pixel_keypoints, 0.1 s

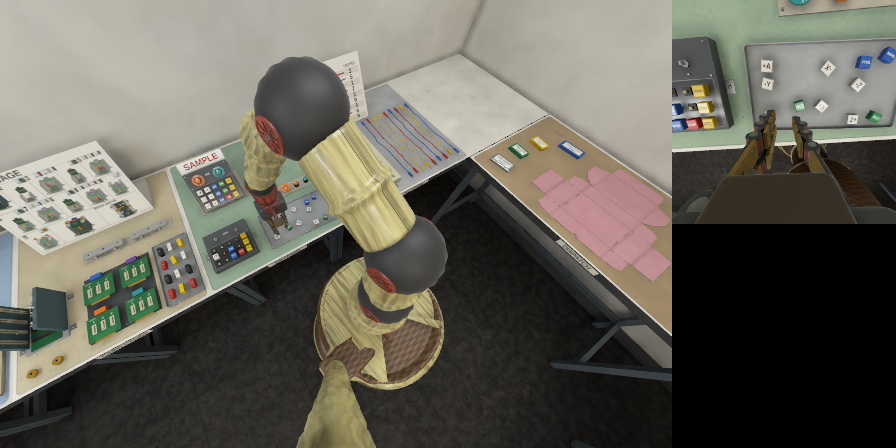R -215 8 899, -1 45 89, 87 -43 23, 26. Camera 885, 0 -45 -89

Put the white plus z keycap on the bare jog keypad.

R454469514453497513464490512
